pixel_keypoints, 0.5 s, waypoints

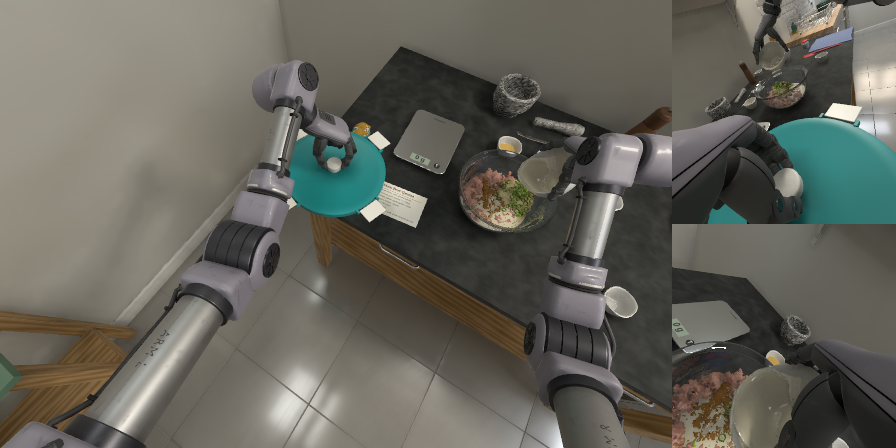R 491 -115 663, -1 40 92, 22 -89 39, 96, tips 14 -12 122, 27 117 119, 5 113 124, -16 106 122, -39 98 105. L -4 -148 709, 2 56 83, -99 13 -6, 29, tips 15 -24 124, 22 -67 125, 5 -69 125, -12 -43 56, -28 -40 50. Base. Head 7 66. Camera 758, 0 -41 -91

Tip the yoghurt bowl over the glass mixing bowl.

R770376496717456496713394496t501532503i498475508m500479503r500495501l500500500 L496346499491409500504407499t503472491i499514496m500513495r500500500l500501501 B500500500
